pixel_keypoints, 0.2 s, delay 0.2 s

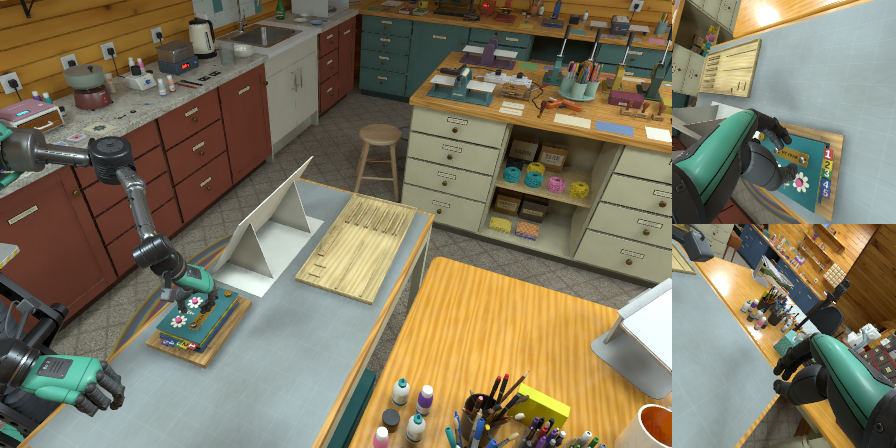R -389 302 744, 25 77 59, 97 -20 -14, 4, tips 15 37 124, 23 56 126, 6 56 126, -10 40 66, -21 39 60. L -347 206 1061, -32 73 60, -87 3 -50, 28, tips 15 -25 124, 23 -68 125, 7 -68 125, -10 -41 66, -21 -39 59. Base. Camera 977, 1 -79 -61

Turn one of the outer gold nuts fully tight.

R232698500268761500280758500t500500500i500499500m500499500r500500500l500500500 L365555545351611536371600546t500500500i500500500m500501500r500500500l500500500 B500500500
